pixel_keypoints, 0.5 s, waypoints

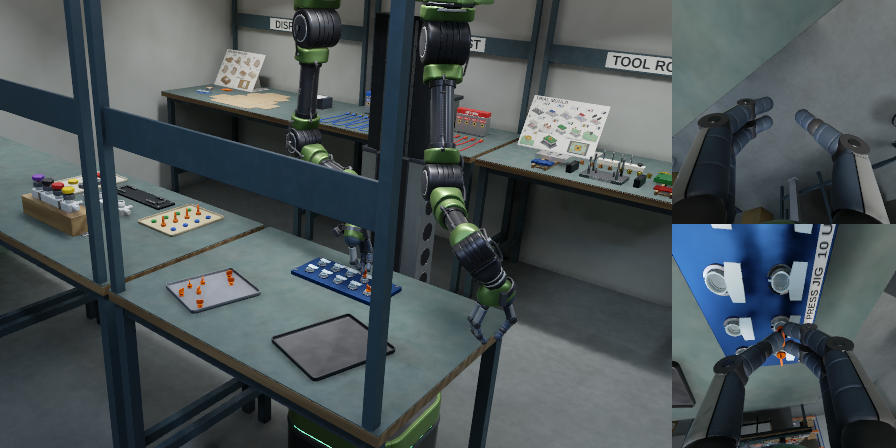R 83 132 1966, 22 92 32, 53 -38 76, 0, tips 0 -8 146, 12 8 147, -12 6 147. L 372 268 1570, -4 93 37, 98 -3 20, 24, tips 0 21 145, 12 -20 147, -12 -20 146. Base. Camera 1727, 4 -93 -37

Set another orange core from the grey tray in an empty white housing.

R518513501525569501527565501t500507497i500495498m500495498 L659598500659663499644665500t500499500i500499500m500501500 B500500500
